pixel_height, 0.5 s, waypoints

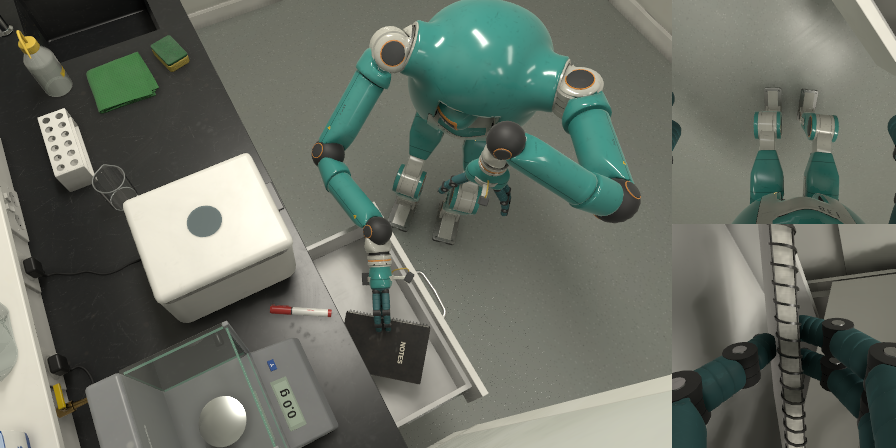R 124 1240 307, 6 41 -91, -15 -90 -41, 7, tips 0 -12 145, 12 12 146, -12 12 146. L 325 1031 553, 0 100 1, -95 0 32, 126, tips 0 75 145, 12 -74 147, -12 -74 147. Camera 1398, 0 90 43, 100 -1 0

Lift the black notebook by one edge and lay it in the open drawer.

R379345112516510500493t500508497i500492496m500492496 L473197366
